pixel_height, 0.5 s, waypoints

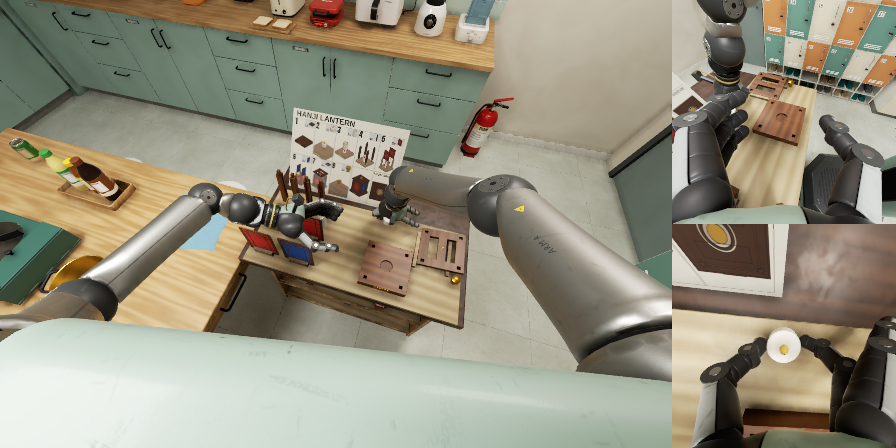R 196 815 528, 8 96 27, 99 -5 -13, 36, tips 0 -28 145, 23 100 132, 0 25 147, -23 100 132. L -6 595 348, 94 34 -4, -4 0 -100, 84, tips 0 52 145, 23 -50 146, 0 -50 146, -23 -50 146. Base. Head 6 58. Camera 851, 0 85 52, 100 0 0

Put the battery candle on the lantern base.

R389215049500500500483t500509497i500491507m500485495r500491507 L333229256500500500501t500500500i500500500m500500500r500500500 B500500500
